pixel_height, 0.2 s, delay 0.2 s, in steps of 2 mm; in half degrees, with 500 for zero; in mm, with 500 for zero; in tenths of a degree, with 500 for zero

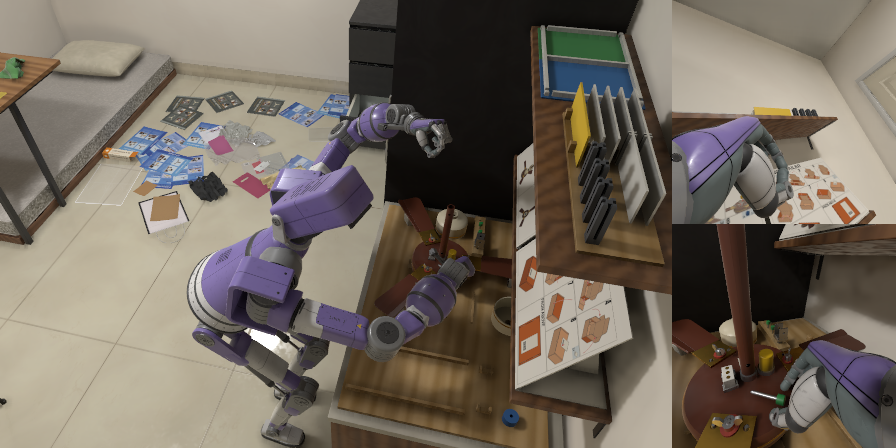R 345 1312 1088, -24 89 40, 85 0 52, 16, tips 15 25 124, 15 68 125, 6 44 74, -10 40 66. L 264 869 1124, 29 42 -86, -40 87 30, 0, tips 17 -39 106, 19 -51 108, 7 -44 68, -10 -41 61. Base. Camera 2181, -1 71 71, 100 1 0

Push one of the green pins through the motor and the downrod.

R448272434507499504499t500502500i500499500m500500499r500501500 L439154656t501498499i500502499m500500501r500500501 B500500500
